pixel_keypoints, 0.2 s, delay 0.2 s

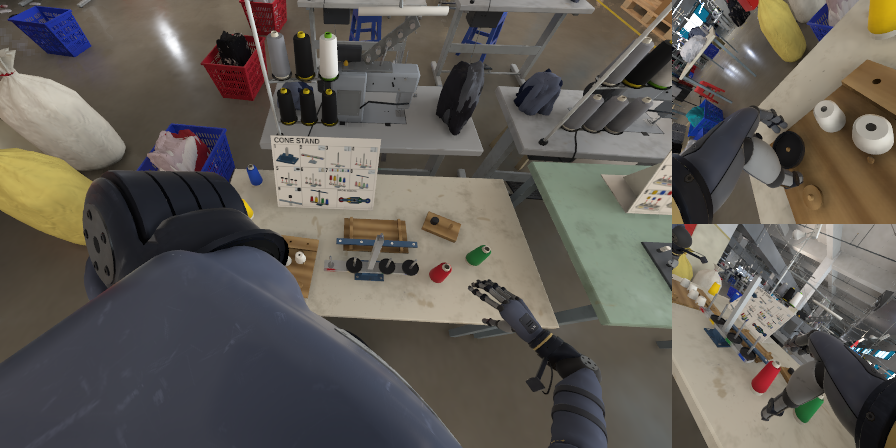R 418 235 698, -34 -3 94, -42 -89 -18, 96, tips 15 -12 123, 21 106 124, 4 106 125, -13 107 122, -28 104 102. L -345 190 883, 0 50 87, 97 21 -13, 74, tips 15 -2 124, 24 -91 125, 6 -91 125, -10 -40 66, -22 -39 60. Base. Head 44 60. Camera 889, 0 -50 -87

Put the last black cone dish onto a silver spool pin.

R686644500t500500500r500500500 L393558499416579501396572498t500491500i500509500m500508500r500500500l500500500 B500500500 E499500
